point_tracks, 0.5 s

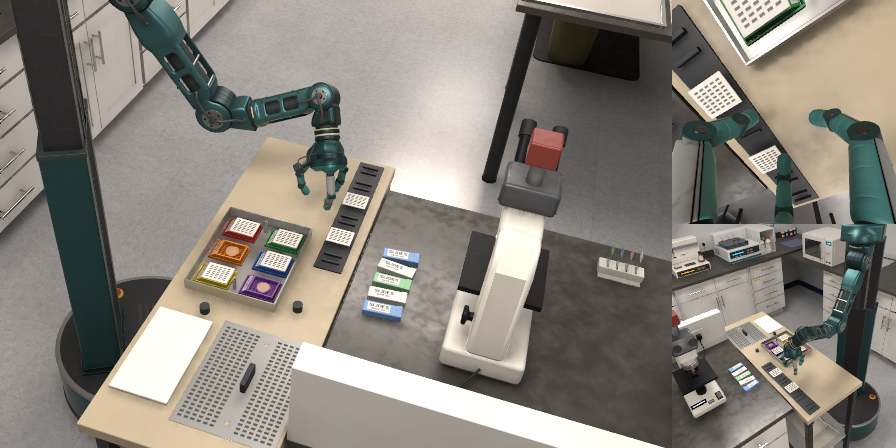R -32 -75 1853, -9 75 66, -24 -66 71, 68, tips 0 -42 152, 36 21 153, -37 21 152. Base. Camera 2136, 8 -74 -66
0: (326.2, 153.2, 1.774)
1: (326.4, 204.1, 1.822)
2: (318.1, 181.6, 1.885)
3: (0.000, -0.042, 0.152)
4: (0.036, 0.021, 0.153)
5: (-0.037, 0.021, 0.152)
base: (0.000, 0.000, 0.000)

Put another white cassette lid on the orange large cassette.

0: (360.3, 147.9, 1.813)
1: (359.9, 197.8, 1.861)
2: (351.0, 175.9, 1.924)
3: (0.000, -0.043, 0.152)
